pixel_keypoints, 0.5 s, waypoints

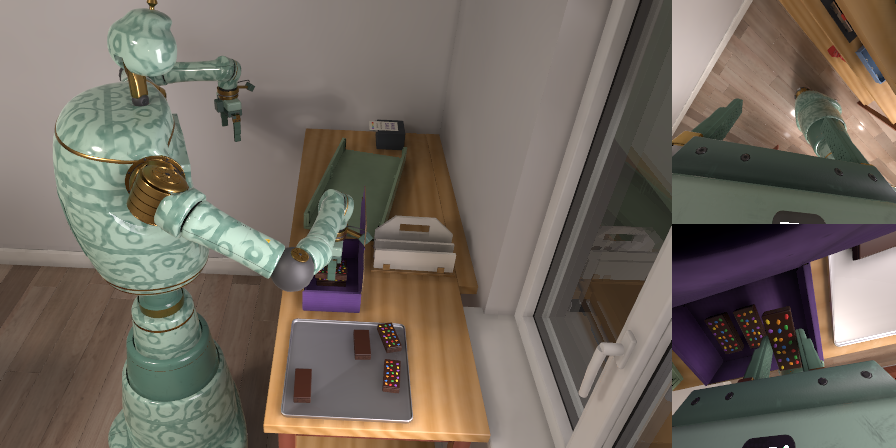R -11 126 1560, -5 81 59, -7 58 -81, 33. L -352 -315 1939, -4 80 59, 48 54 -70, 110. Base. Camera 1129, 4 -80 -59

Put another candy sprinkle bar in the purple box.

R497522511496565509495583513 L392309500402371500388347500 B500500500
